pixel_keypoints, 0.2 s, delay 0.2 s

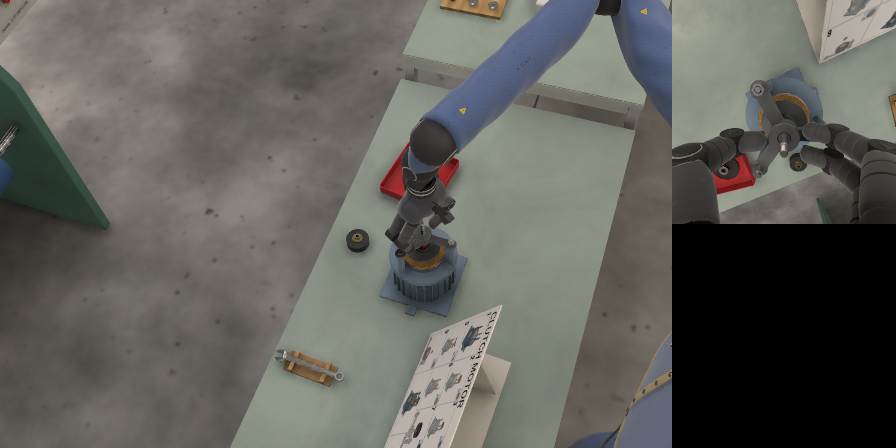R 193 21 1744, 11 53 84, -78 56 -26, 40, tips 0 -32 159, 15 30 160, -15 31 160. Base. Camera 1700, -11 -54 -84

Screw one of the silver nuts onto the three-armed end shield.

R584445470t500500500i500500500m500500500 B500500500
